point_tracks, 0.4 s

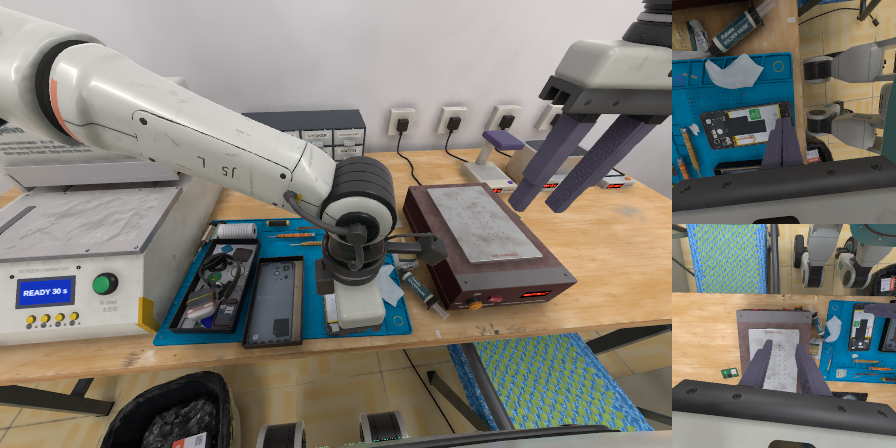R 275 -32 302, 0 70 72, -100 -4 3, 40. L 19 160 382, 0 70 72, 12 71 -69, 0. Base. Head -5 46. Camera 419, 0 -70 -72
0: (619.9, 103.1, 0.216)
1: (561.4, 200.0, 0.301)
2: (515.8, 198.5, 0.303)
10: (349.7, 281.0, 0.296)
11: (347.2, 322.8, 0.375)
12: (345.4, 311.1, 0.389)
base: (0.000, 0.000, 0.000)
head: (-0.086, 0.799)

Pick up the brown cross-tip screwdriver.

0: (656.7, 61.2, 0.192)
1: (581.6, 179.5, 0.277)
2: (531.9, 178.1, 0.279)
10: (350.9, 266.6, 0.271)
11: (348.2, 316.1, 0.349)
12: (345.8, 300.8, 0.366)
